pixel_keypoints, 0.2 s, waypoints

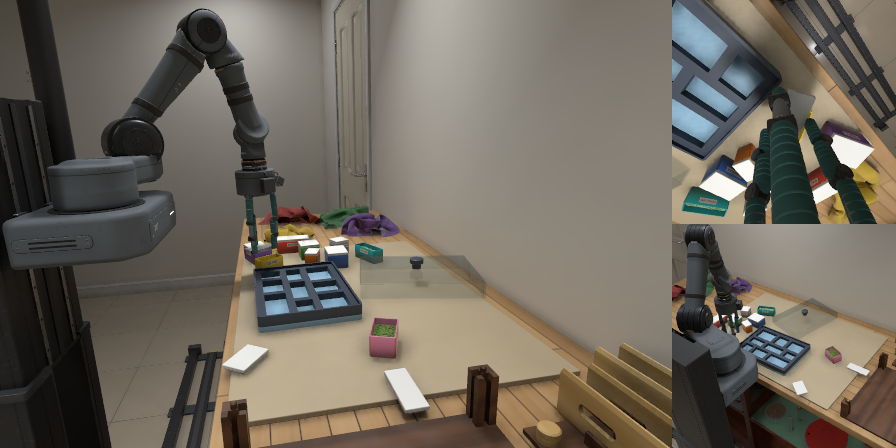R -199 54 1087, 5 97 22, -99 8 -15, 51. Base. Camera 396, -3 -97 -23

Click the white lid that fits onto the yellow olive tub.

R419470511433534511410537511 B500500500
